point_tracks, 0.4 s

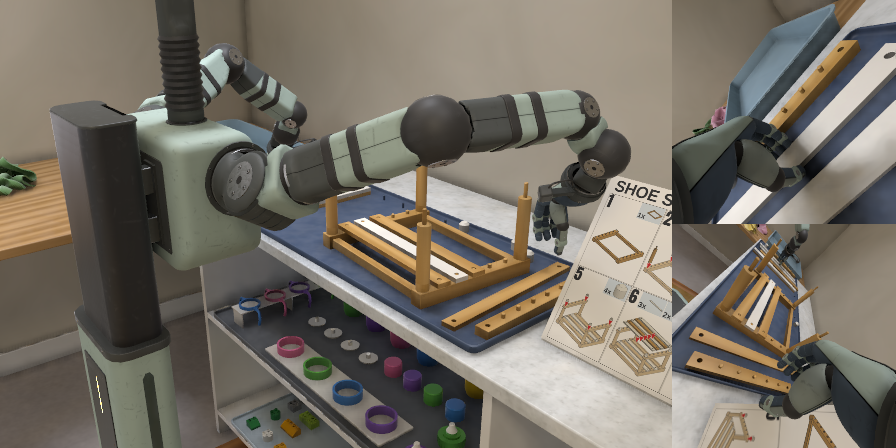R 350 28 1126, 1 92 39, -19 -38 91, 41, tips 12 12 105, 18 66 106, 3 66 105, -11 67 102. L -166 -109 1911, 5 91 41, 60 30 -74, 25, tips 13 -20 104, 18 -58 105, 3 -58 105, -11 -58 102. Base. Camera 634, -2 -93 -38
0: (557.2, 170.1, 1.080)
1: (558.1, 247.7, 1.098)
2: (540.3, 232.6, 1.154)
3: (0.012, 0.012, 0.105)
4: (0.018, 0.066, 0.106)
5: (0.003, 0.066, 0.105)
6: (-0.011, 0.067, 0.102)
10: (271.3, 142.1, 1.862)
11: (279.5, 185.8, 1.894)
12: (270.7, 181.5, 1.928)
13: (0.013, -0.020, 0.104)
14: (0.018, -0.058, 0.105)
15: (0.003, -0.058, 0.105)
16: (-0.011, -0.058, 0.102)
base: (0.000, 0.000, 0.000)

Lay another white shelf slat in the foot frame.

0: (557.2, 170.0, 1.080)
1: (558.1, 247.5, 1.099)
2: (540.4, 232.6, 1.154)
4: (0.018, 0.067, 0.106)
10: (270.7, 133.1, 1.853)
11: (277.4, 176.3, 1.891)
12: (271.5, 173.6, 1.913)
13: (0.014, -0.034, 0.100)
14: (0.018, -0.050, 0.103)
15: (0.003, -0.053, 0.103)
16: (-0.011, -0.056, 0.102)
